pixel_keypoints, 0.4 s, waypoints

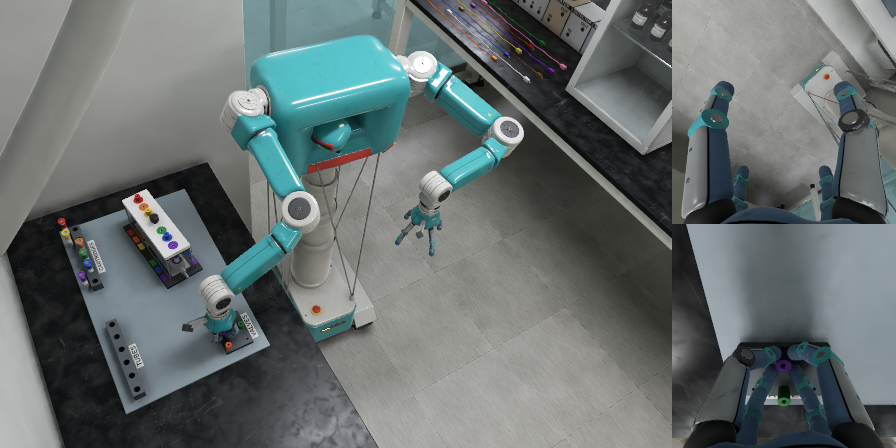R -316 301 1566, -10 61 79, 25 -75 61, 16, tips 0 -14 123, 15 0 123, 0 15 123, -16 0 123. L 249 31 1696, -9 61 79, -90 29 -33, 126, tips 0 73 123, 73 0 123, 0 -73 123, -73 0 123. Base. Camera 1483, 9 -61 -79

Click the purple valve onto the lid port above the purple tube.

R383629500384667502387654498t500506499i492500498m500492498r507500498 L590477500 B500500500
